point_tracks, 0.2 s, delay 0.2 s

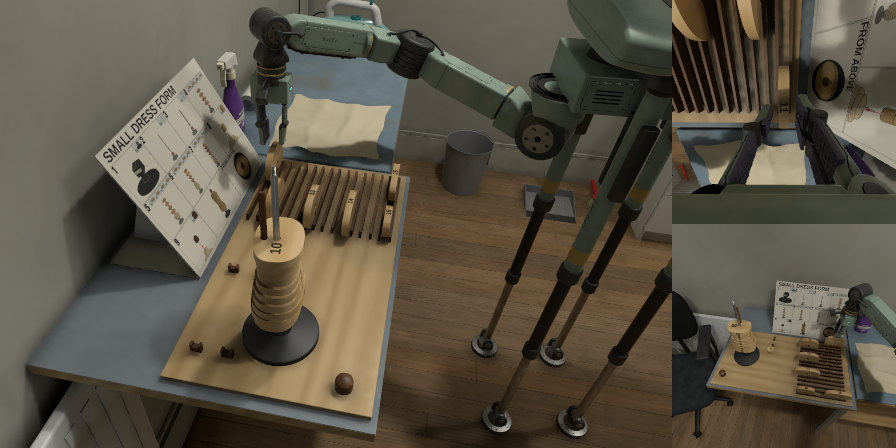R -147 -208 1199, -5 78 62, -98 -15 11, 30. Base. Camera 756, 4 -76 -65
0: (270.9, 85.4, 1.125)
1: (282.7, 135.5, 1.196)
2: (262.1, 132.7, 1.202)
base: (0.000, 0.000, 0.000)

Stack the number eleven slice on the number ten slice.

0: (271.4, 98.0, 1.144)
1: (282.8, 146.4, 1.216)
2: (262.6, 143.6, 1.221)
